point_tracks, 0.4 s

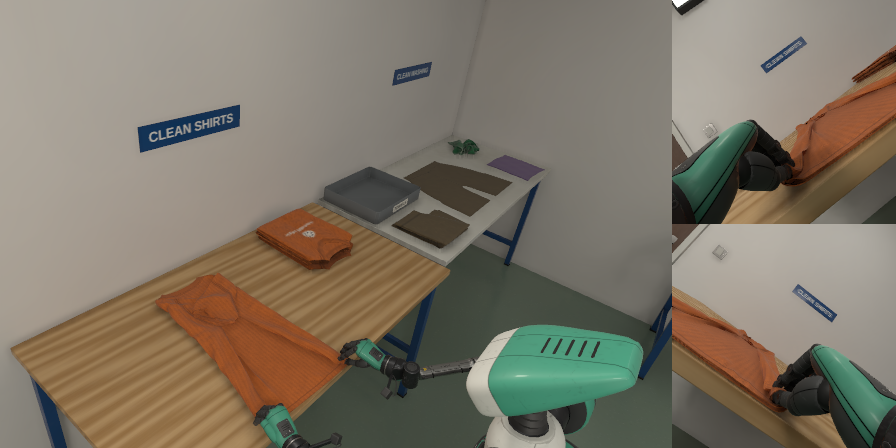R 24 426 1523, -71 32 62, -49 -86 -12, 0, tips 16 39 126, 23 53 126, 4 52 126, -12 47 121, -27 48 110. L -184 523 1308, -54 24 81, 33 94 -6, 0, tips 14 -43 124, 21 -50 126, 2 -48 126, -13 -47 122, -27 -49 109. Base. Camera 1964, 11 -85 -51
0: (371.5, 351.7, 1.448)
1: (344.2, 360.0, 1.524)
2: (341.1, 354.8, 1.522)
3: (0.016, 0.039, 0.126)
4: (0.023, 0.053, 0.126)
5: (0.004, 0.052, 0.126)
6: (-0.012, 0.047, 0.121)
7: (-0.027, 0.048, 0.110)
10: (287.4, 419.5, 1.211)
11: (268.4, 418.9, 1.308)
12: (266.0, 411.8, 1.309)
13: (0.014, -0.043, 0.124)
14: (0.021, -0.050, 0.126)
15: (0.002, -0.048, 0.126)
16: (-0.013, -0.047, 0.122)
17: (-0.027, -0.049, 0.109)
base: (0.000, 0.000, 0.000)

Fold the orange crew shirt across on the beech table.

0: (372.2, 350.2, 1.442)
1: (344.7, 358.7, 1.517)
2: (341.5, 353.5, 1.515)
3: (0.019, 0.075, 0.109)
4: (0.019, 0.032, 0.118)
5: (0.005, 0.042, 0.121)
10: (291.2, 415.2, 1.207)
11: (272.0, 414.9, 1.304)
12: (269.7, 407.8, 1.305)
13: (0.019, -0.074, 0.108)
14: (0.019, -0.032, 0.117)
15: (0.005, -0.038, 0.121)
16: (-0.013, -0.048, 0.122)
